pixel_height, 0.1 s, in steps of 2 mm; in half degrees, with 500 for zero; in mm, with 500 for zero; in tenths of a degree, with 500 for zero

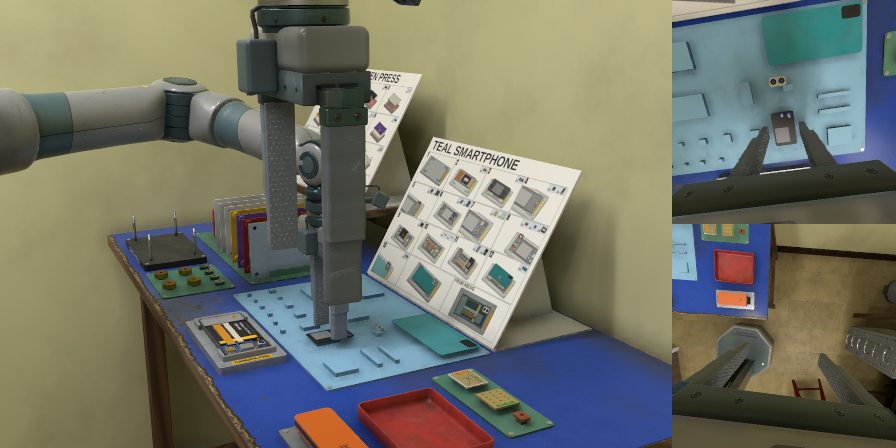R -23 167 548, 0 100 0, 35 0 -94, 128. L -17 456 1130, 0 100 0, 42 0 -91, 55. Base. Camera 1285, 0 25 97, 100 2 0

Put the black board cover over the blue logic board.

R309256559 L329325413500500500497 B500500500
